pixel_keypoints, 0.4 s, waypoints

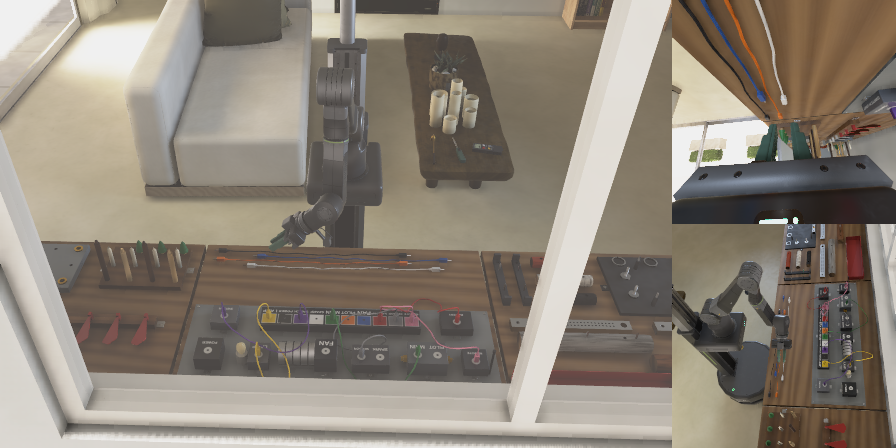R -189 62 2034, -74 47 48, -11 62 -77, 19. Base. Camera 1422, 0 -78 -63

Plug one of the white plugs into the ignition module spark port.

R469518522439536515438548515 B500500500
